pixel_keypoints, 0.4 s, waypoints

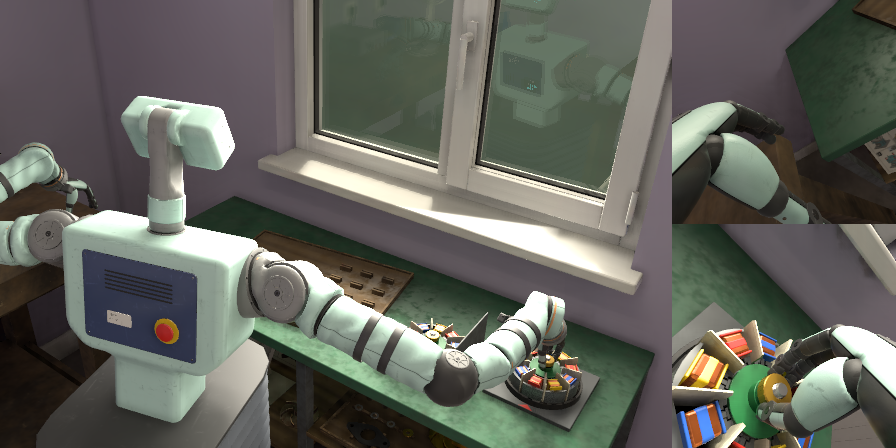R 445 287 1439, -1 87 49, 69 -34 64, 20, tips 13 23 104, 21 55 105, 6 56 105. L -633 -26 1696, -2 87 49, -34 45 -82, 81, tips 13 10 103, 18 -89 104, 3 -90 105. Base. Camera 1782, 1 -87 -49

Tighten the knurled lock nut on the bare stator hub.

R718632500704703506713698495t507535483i496484494m499483492 L238417500233496500259470500 B500500500
